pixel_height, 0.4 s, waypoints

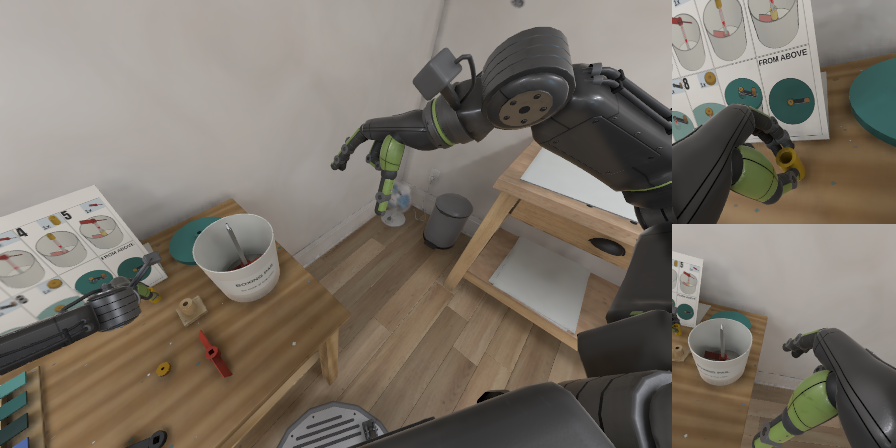R 37 226 312, -38 92 -10, -51 -12 85, 96, tips 15 -12 123, 24 105 124, 6 106 125, -10 40 66, -22 39 59. L -500 578 307, -2 94 35, 93 14 -34, 19, tips 15 -31 123, 23 -65 125, 6 -64 125, -10 -40 62, -21 -39 56. Base. Camera 622, 0 71 70, 100 0 0

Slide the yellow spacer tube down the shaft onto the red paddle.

R358183395t500500500i499500500r500500500l500500500 L137283090501500500485t501487496i500508498m500507497r500500497l500500497 B500500500
